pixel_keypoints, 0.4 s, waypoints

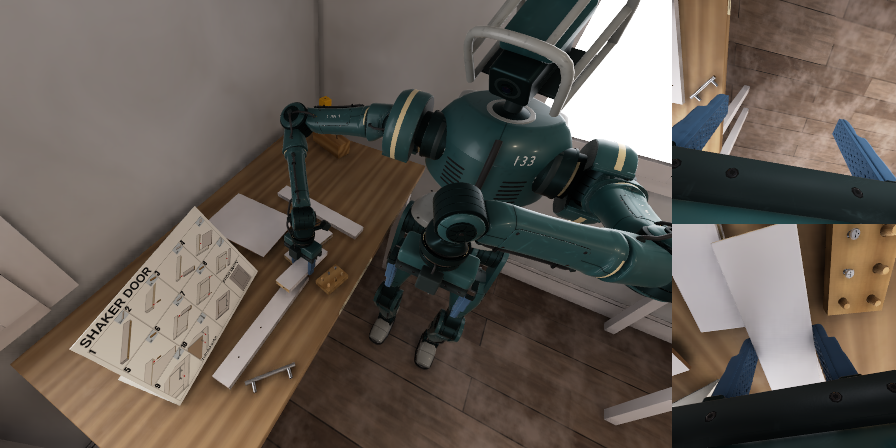R -106 131 1018, -8 70 71, 79 47 -38, 56. L 151 123 562, -2 66 75, 88 38 -30, 110. Base. Camera 1719, 2 -66 -75

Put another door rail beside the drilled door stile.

R465577408456604413475621419 L602543500
